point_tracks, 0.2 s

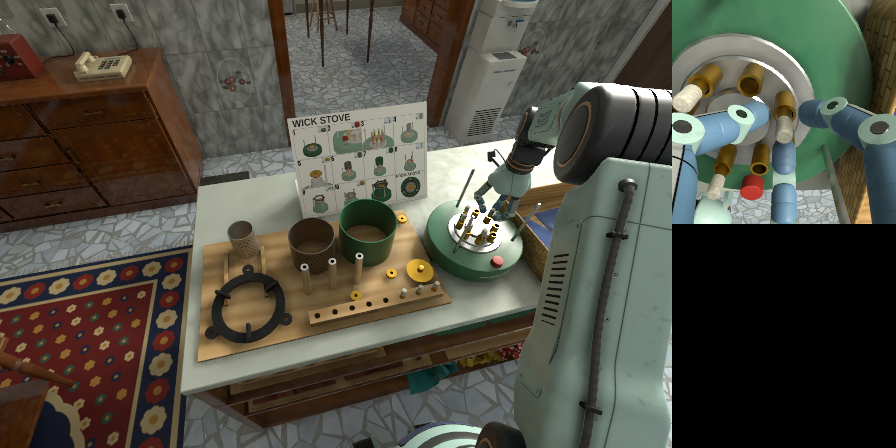R 423 -36 807, 0 64 77, 95 23 -20, 25, tips 0 -21 146, 18 10 147, -18 10 146. Base. Head -12 50. Camera 1534, 0 -64 -77
0: (511.3, 175.6, 0.715)
1: (482.7, 207.8, 0.811)
2: (500.3, 211.4, 0.803)
3: (0.000, -0.021, 0.146)
4: (0.018, 0.010, 0.147)
5: (-0.018, 0.010, 0.146)
base: (0.000, 0.000, 0.000)
head: (-0.211, 0.872)

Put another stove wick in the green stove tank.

0: (513.8, 169.5, 0.702)
1: (484.5, 202.9, 0.798)
2: (502.2, 206.6, 0.789)
5: (-0.017, 0.010, 0.147)
